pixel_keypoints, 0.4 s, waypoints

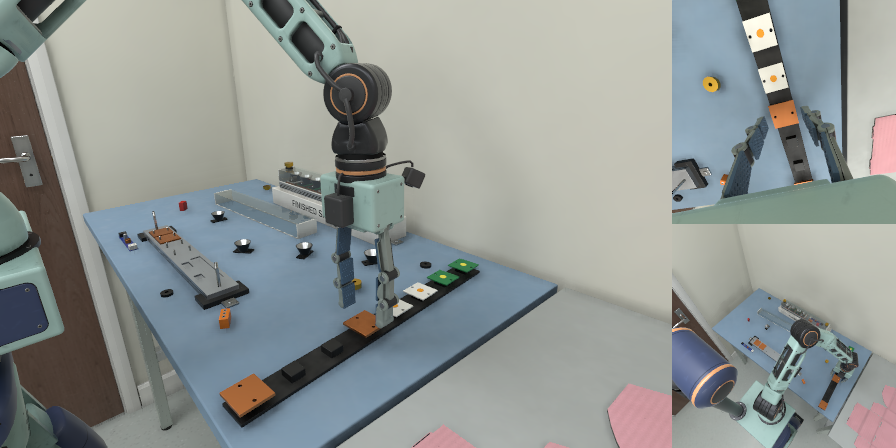R 41 109 573, 5 94 34, 67 22 -70, 60. Base. Camera 355, -4 -94 -34

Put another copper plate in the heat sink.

R525514514508615512549647513
